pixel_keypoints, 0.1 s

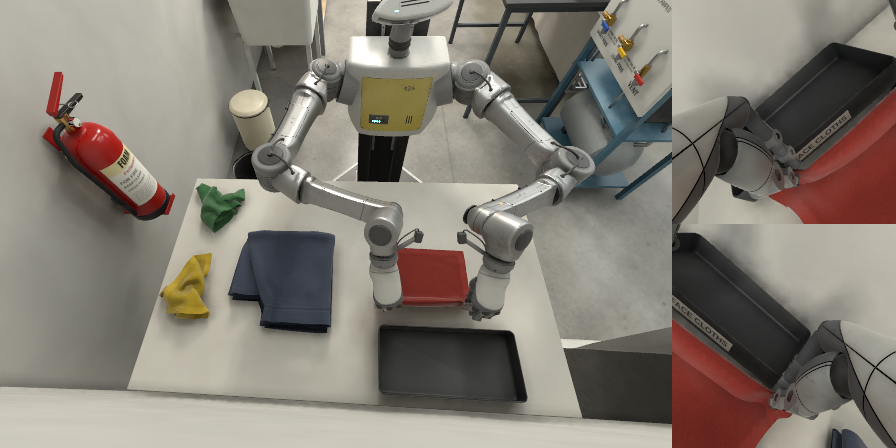R 136 201 822, 4 48 88, 6 87 -48, 0, tips 17 42 135, 18 57 136, 7 48 68, -11 46 60. L 343 208 808, 4 48 88, 20 -86 46, 0, tips 17 -40 135, 27 -55 136, 7 -56 136, -11 -51 131. Base. Camera 919, -4 -49 -87

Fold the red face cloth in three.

R555599509550614507551626507t503528488i504474488m500499500r500500500 L648606510630620508630630508t503472489i495516493m499508496r500500500 B500500500
